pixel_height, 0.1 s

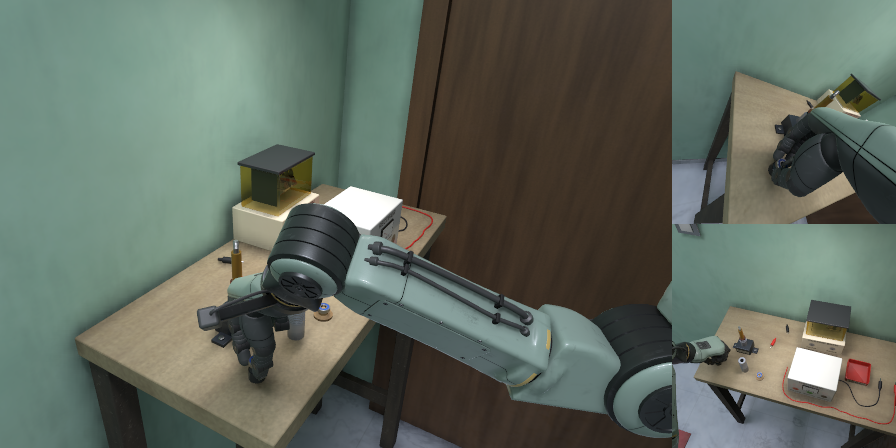R -79 443 465, 0 100 0, -45 0 89, 12, tips 19 40 148, 31 69 150, 8 72 149, -13 51 68. Camera 484, 3 45 89, 100 -6 0

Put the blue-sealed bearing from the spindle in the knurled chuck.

R255358041500500500488t501509498i499495498m500496499r500500500
